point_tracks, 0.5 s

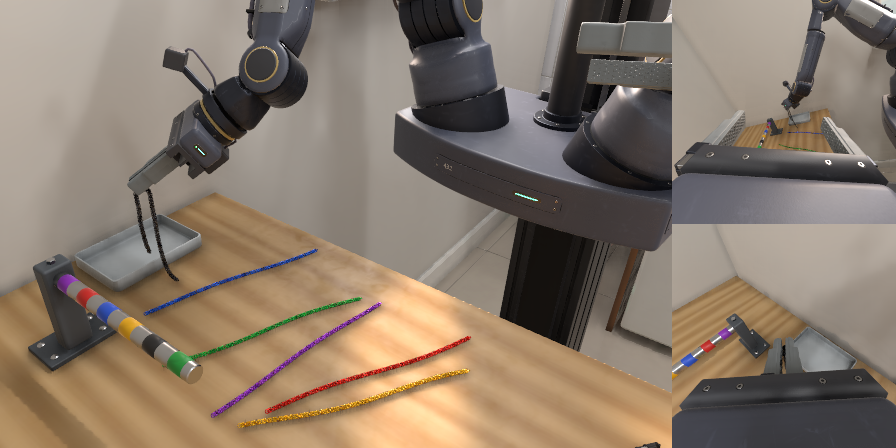R -253 -55 743, -80 57 20, -16 -52 84, 5. L 213 -134 462, -88 -19 44, 46 -4 89, 110. Camera 1313, 0 -85 -52
0: (209.3, 124.8, 0.719)
1: (138.2, 184.8, 0.733)
2: (140.7, 176.2, 0.753)
10: (781.2, 66.0, 0.409)
11: (602.6, 72.2, 0.520)
12: (595.2, 35.9, 0.404)

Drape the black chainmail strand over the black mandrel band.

0: (211.6, 123.6, 0.711)
1: (139.9, 184.7, 0.724)
2: (141.4, 177.5, 0.741)
10: (781.5, 64.3, 0.409)
11: (602.7, 71.0, 0.519)
12: (595.4, 33.9, 0.404)
